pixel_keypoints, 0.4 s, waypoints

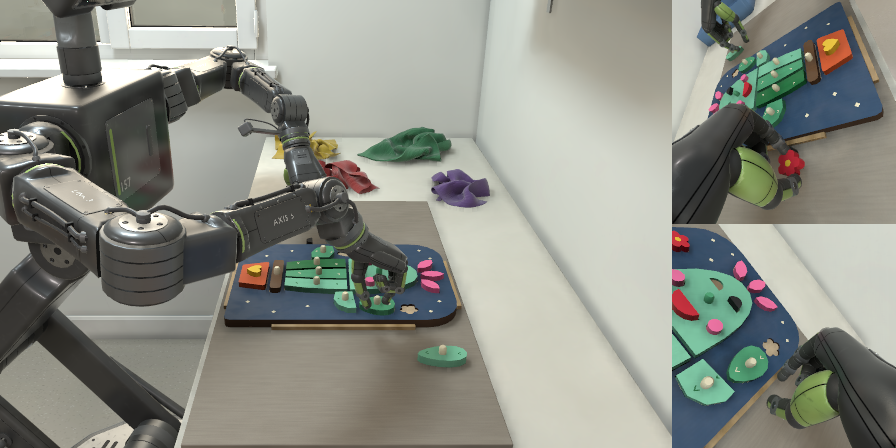R 67 124 1051, -1 91 42, 93 -14 34, 9, tips 15 30 125, 15 64 126, 7 44 74, -10 40 66, -21 39 60. L -79 -24 1356, -1 90 43, -35 -41 84, 13, tips 15 -27 124, 15 -66 125, 7 -44 65, -10 -41 58, -21 -39 53. Base. Camera 1433, 1 -90 -43

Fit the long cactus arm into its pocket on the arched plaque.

R598543440585647442600641444t500500500i500500500m500500500r500500500l500501500 L494429430492510428497516436t501491498i501508498m500499498r499499498l500499499 B500500500
